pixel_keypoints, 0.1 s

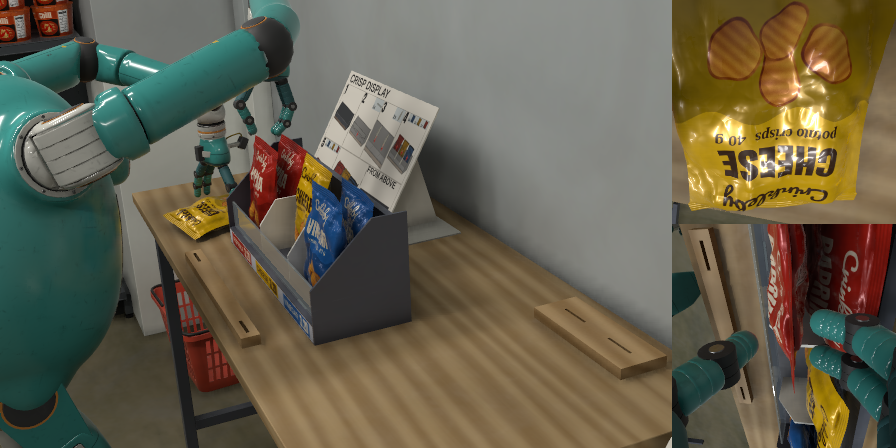R -135 -185 1748, -4 98 19, 93 -3 35, 30, tips 0 -24 146, 12 23 147, -12 23 147. L -249 -48 1980, 7 93 36, 57 26 -78, 126, tips 0 87 139, 12 -85 140, -12 -85 140. Base. Camera 672, -7 -93 -36

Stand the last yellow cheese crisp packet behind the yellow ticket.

R430259500415354499442354501t500500500i500500500m500500500 L379404505402495505370471504t500500500i500500499m500500500 B500500500
